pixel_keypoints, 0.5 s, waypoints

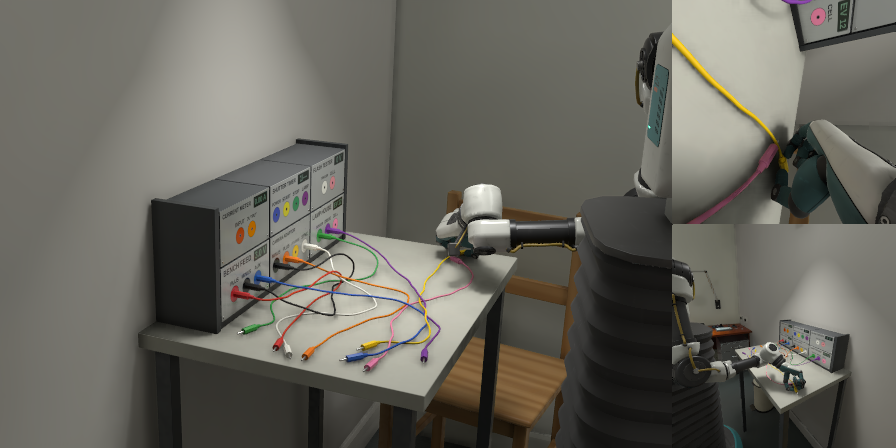R 280 65 1871, 40 60 70, -74 -23 63, 7, tips 17 31 106, 18 63 107, 7 43 74, -9 40 66, -21 39 59. Base. Camera 621, 2 -95 -30

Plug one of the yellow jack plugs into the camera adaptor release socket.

R602511496632547498620541501t500500500i500499500m500500500r500500500l500500500 B500500500
